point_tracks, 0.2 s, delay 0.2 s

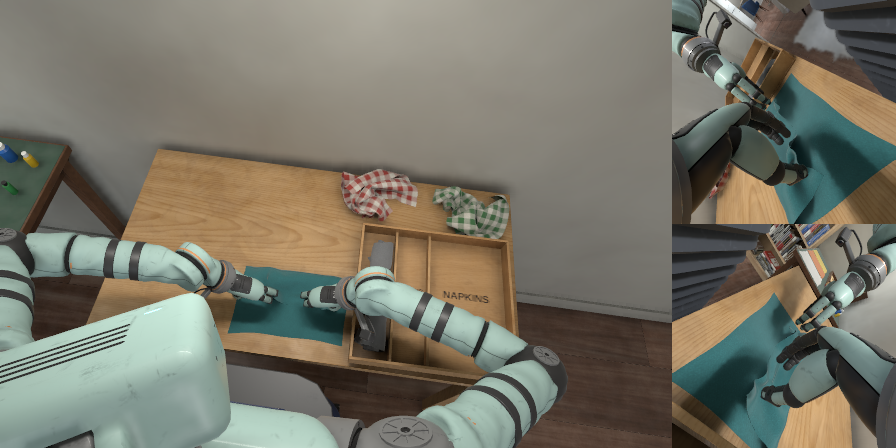R -29 178 953, -2 32 95, -99 -14 2, 34, tips 13 16 105, 18 63 105, 3 63 106. L -177 161 954, -1 32 95, -99 -13 4, 39, tips 12 -14 104, 18 -65 105, 3 -65 105. Base. Camera 985, 3 -47 -88
0: (321.3, 294.5, 0.839)
1: (333.8, 305.3, 0.952)
2: (309.5, 301.7, 0.954)
3: (0.013, 0.016, 0.105)
4: (0.018, 0.063, 0.105)
5: (0.003, 0.063, 0.106)
10: (244.7, 285.7, 0.840)
11: (241.8, 293.9, 0.955)
12: (268.2, 297.6, 0.953)
13: (0.012, -0.014, 0.104)
14: (0.018, -0.065, 0.105)
15: (0.003, -0.065, 0.105)
base: (0.000, 0.000, 0.000)

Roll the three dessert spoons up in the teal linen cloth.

0: (320.7, 299.5, 0.828)
1: (338.6, 316.4, 0.936)
2: (302.1, 311.0, 0.938)
3: (0.013, 0.000, 0.105)
4: (0.018, 0.078, 0.105)
5: (0.003, 0.078, 0.106)
10: (241.6, 290.6, 0.831)
11: (232.3, 302.9, 0.942)
12: (270.6, 308.3, 0.939)
13: (0.012, 0.001, 0.105)
14: (0.018, -0.079, 0.105)
15: (0.003, -0.079, 0.105)
